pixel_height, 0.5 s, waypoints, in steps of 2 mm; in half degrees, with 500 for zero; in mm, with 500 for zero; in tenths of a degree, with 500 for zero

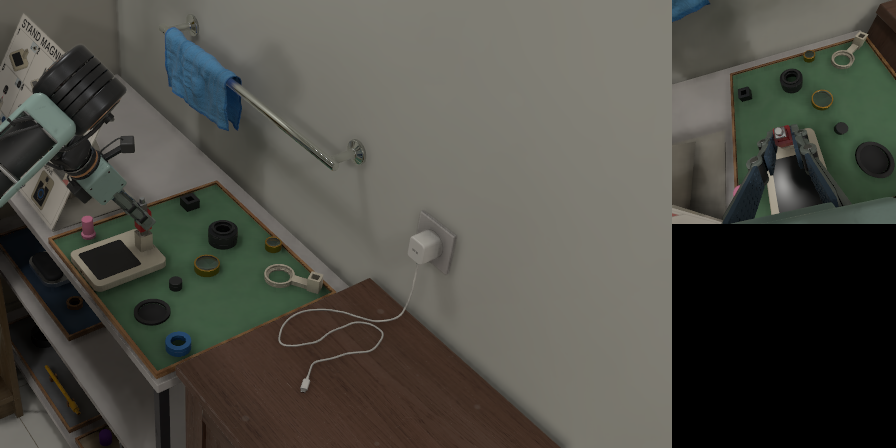R -270 1086 1393, 44 83 34, 62 0 -79, 24. Base. Camera 1933, 6 61 79, 100 -9 0

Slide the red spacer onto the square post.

R139220416500500500492
